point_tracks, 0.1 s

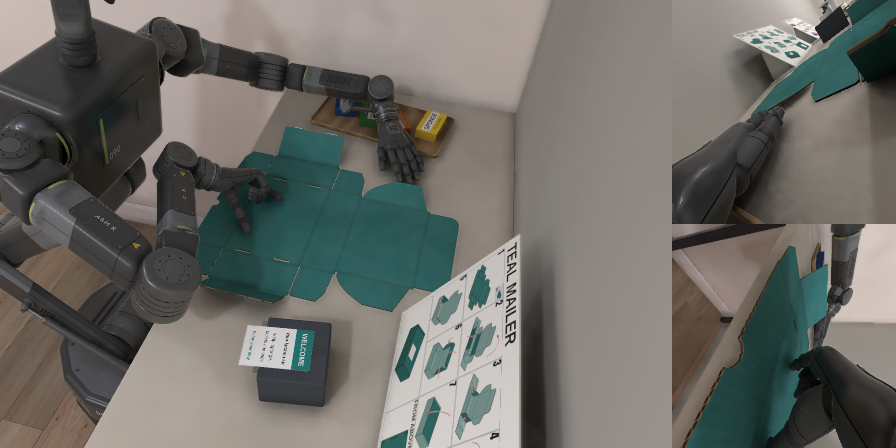R -161 -26 1236, 58 77 26, 52 -59 61, 73, tips 10 -13 122, 11 106 123, 6 44 75, -10 40 66, -22 39 59. L 139 -121 1423, 5 92 39, -25 -36 90, 30, tips 55 -104 74, 26 -144 97, 4 -154 102, -18 -145 98, -40 -123 85. Base. Camera 1674, 4 -70 -71
0: (227.9, 167.9, 1.206)
1: (249.0, 223.9, 1.208)
2: (274.4, 199.5, 1.265)
3: (0.010, -0.013, 0.122)
4: (0.011, 0.106, 0.123)
5: (0.006, 0.044, 0.075)
6: (-0.010, 0.040, 0.066)
7: (-0.022, 0.039, 0.059)
10: (388.9, 129.0, 1.377)
11: (386.3, 172.8, 1.445)
12: (392.9, 178.4, 1.401)
13: (0.055, -0.104, 0.074)
14: (0.026, -0.144, 0.097)
15: (0.004, -0.154, 0.102)
16: (-0.018, -0.145, 0.098)
17: (-0.040, -0.123, 0.085)
base: (0.000, 0.000, 0.000)

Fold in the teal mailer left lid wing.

0: (229.1, 170.3, 1.210)
1: (249.7, 226.1, 1.212)
2: (274.6, 202.5, 1.269)
3: (0.019, -0.011, 0.123)
4: (0.019, 0.106, 0.124)
7: (-0.021, 0.039, 0.059)
10: (391.7, 137.2, 1.355)
11: (389.9, 181.2, 1.424)
12: (396.1, 187.2, 1.378)
13: (0.055, -0.104, 0.075)
15: (0.004, -0.153, 0.102)
base: (0.000, 0.000, 0.001)
